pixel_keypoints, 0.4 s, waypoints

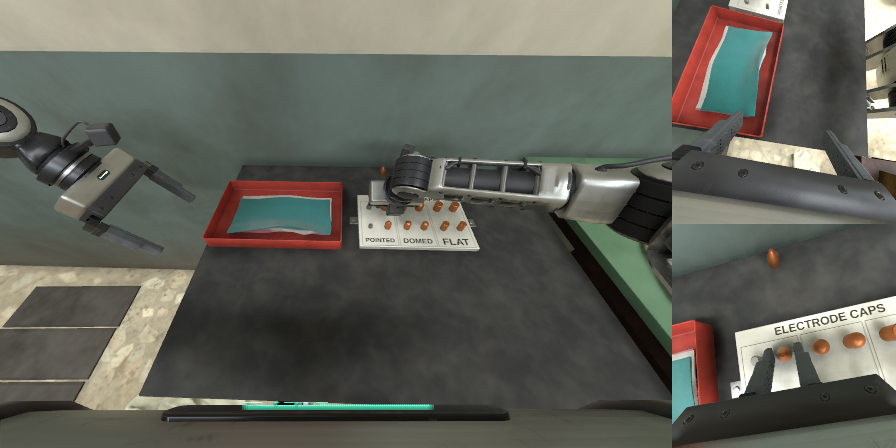R 130 -53 583, 1 13 99, 100 2 -2, 28. L -296 -7 403, 57 53 63, -6 79 -61, 109. Base. Head 0 52. Camera 459, 0 -61 -79

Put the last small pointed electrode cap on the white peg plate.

R566427427542451443562452443 L252427500 E500499
